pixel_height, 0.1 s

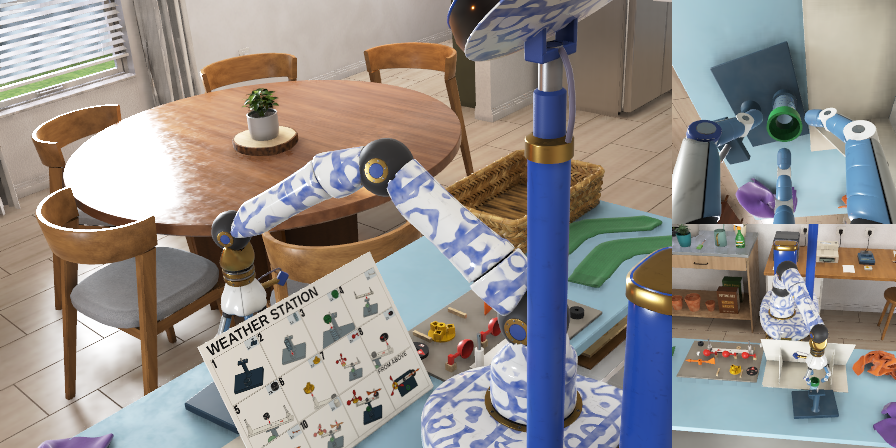R -254 912 1378, 0 100 0, 10 0 -100, 56, tips 0 -36 147, 31 18 146, -31 18 146. Base. Camera 1048, -4 43 90, 100 10 0

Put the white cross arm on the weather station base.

R252324177500515500501t500500500i500500500m500500500 B500500500
